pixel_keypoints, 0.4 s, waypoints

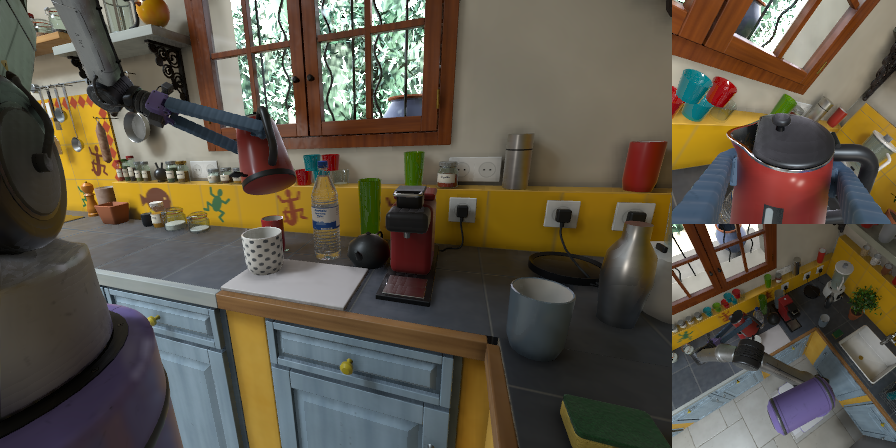R -228 -240 922, 93 30 21, 29 -26 -92, 131. Camera 404, -5 -96 -29

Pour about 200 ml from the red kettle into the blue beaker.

R386357467427396461429358464
